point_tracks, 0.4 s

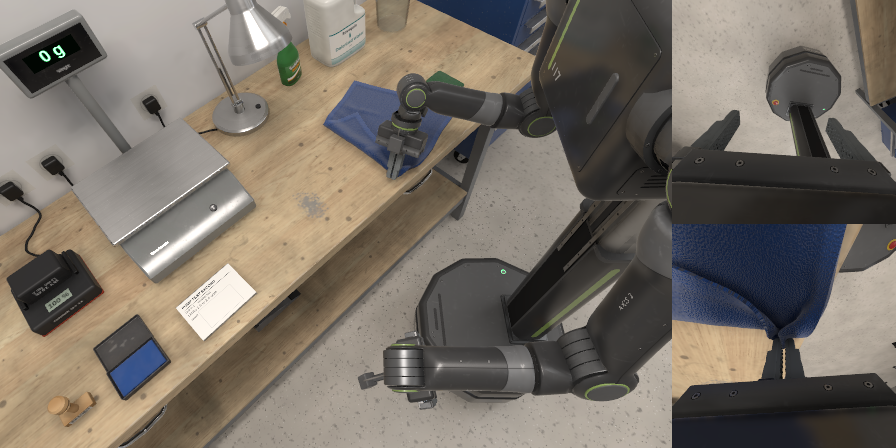R 143 -128 1018, -13 78 61, 87 39 -31, 3. L 185 304 844, 35 33 88, -15 -90 40, 110. Camera 1743, -8 -51 -85
0: (402.9, 128.3, 0.944)
1: (387.6, 170.6, 1.021)
2: (396.1, 173.8, 1.014)
10: (412.9, 367.5, 0.738)
11: (416.0, 336.9, 0.870)
12: (430.9, 402.1, 0.817)

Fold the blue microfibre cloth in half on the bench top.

0: (403.0, 128.7, 0.944)
1: (380.7, 168.2, 1.028)
2: (403.2, 176.9, 1.008)
10: (412.8, 367.6, 0.738)
11: (415.9, 336.9, 0.870)
12: (430.8, 402.1, 0.818)
